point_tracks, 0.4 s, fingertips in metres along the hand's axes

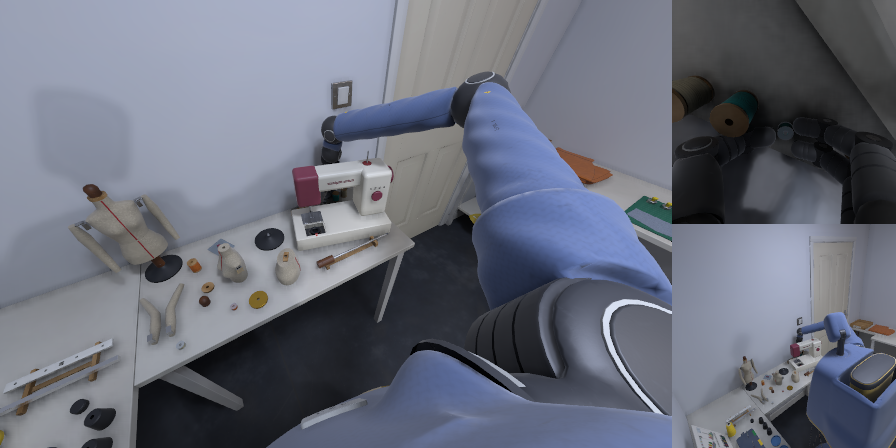R -56 -107 1055, -15 63 76, -56 58 -59, 18, tips 0 -21 159, 15 19 160, -15 20 160. Base. Camera 1431, 0 -71 -70
0: (326.1, 180.5, 0.964)
1: (325.6, 198.2, 1.066)
2: (320.8, 202.5, 1.044)
3 thumb: (0.000, -0.021, 0.159)
4 index: (0.015, 0.019, 0.160)
5 middle: (-0.015, 0.020, 0.160)
base: (0.000, 0.000, 0.000)

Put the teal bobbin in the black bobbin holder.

0: (326.1, 180.9, 0.964)
1: (324.9, 199.0, 1.064)
2: (321.3, 202.2, 1.047)
3 thumb: (0.000, -0.016, 0.159)
4 index: (0.015, 0.014, 0.160)
5 middle: (-0.015, 0.015, 0.161)
base: (0.000, 0.000, 0.001)
